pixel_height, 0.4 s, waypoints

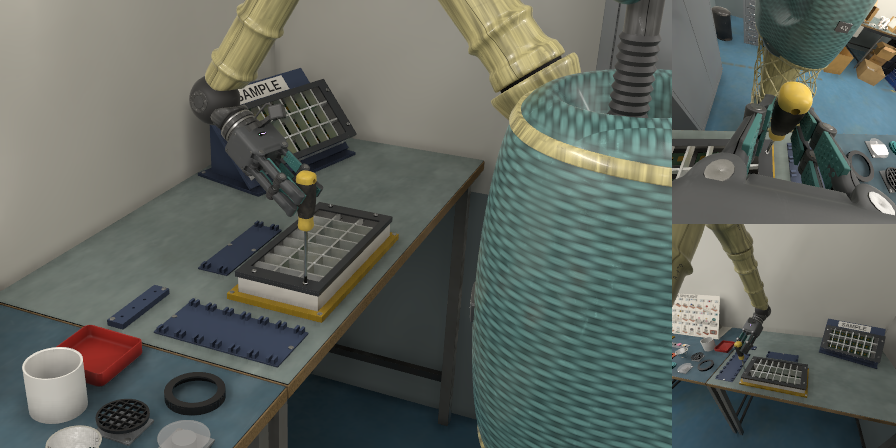R -49 576 1358, 65 53 -54, -63 -2 -78, 32. Base. Camera 790, 1 42 91, 100 -2 0

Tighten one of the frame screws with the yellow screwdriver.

R302194212501536500468 B500500500
